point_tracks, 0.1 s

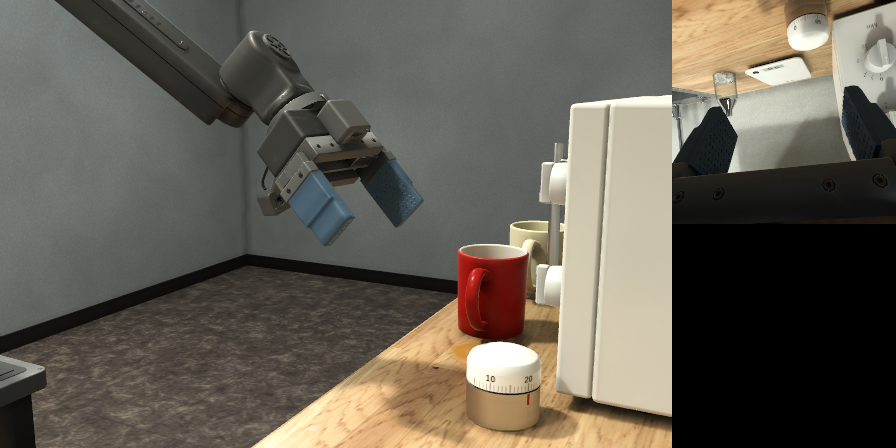R 29 -10 640, 56 76 -32, 63 -15 76, 94. Camera 282, -1 -98 -18
0: (294.4, 114.2, 0.679)
1: (327.1, 221.4, 0.597)
2: (404.6, 203.6, 0.683)

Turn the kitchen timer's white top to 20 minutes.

done
